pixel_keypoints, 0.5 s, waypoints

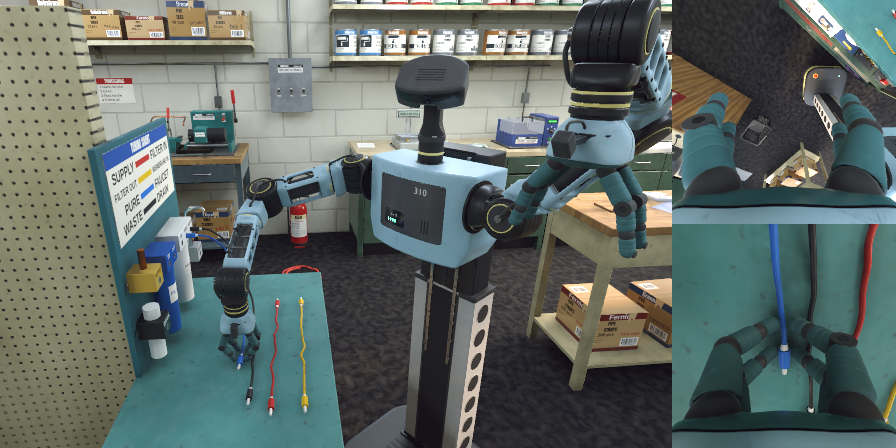R -245 331 1109, 0 89 46, 100 0 2, 9, tips 19 -12 131, 19 13 131, -19 15 131, -19 -16 131. L 297 3 533, 0 93 36, -65 -27 71, 112, tips 19 66 131, 19 -66 131, -19 -66 131, -19 66 131. Base. Camera 724, 0 -93 -36

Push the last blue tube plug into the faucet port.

R401635501402689501409689501t500509500i500491500m500500500r500502500 L755357500684482500795525500 B500500500
